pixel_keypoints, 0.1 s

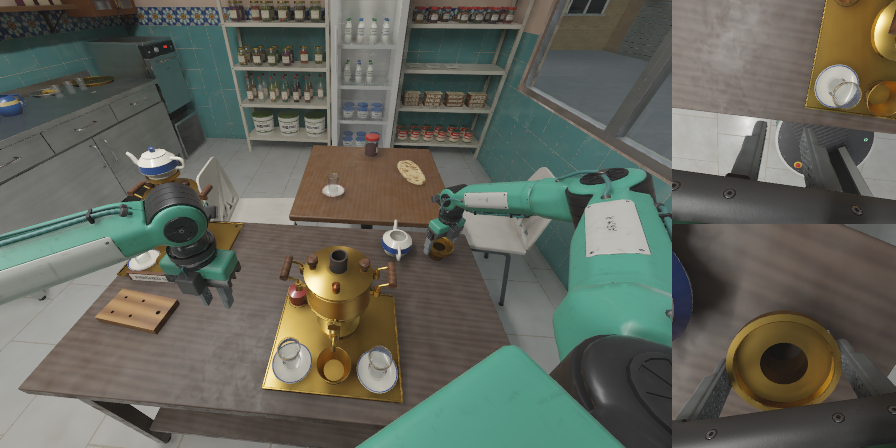R 360 78 940, 0 76 65, 91 -27 31, 95. L -227 145 515, -1 76 65, 99 9 -10, 33. Base. Head -27 40. Camera 1434, 0 -76 -65

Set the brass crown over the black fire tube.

R611490495590536498613524493 L361547500 B500500500
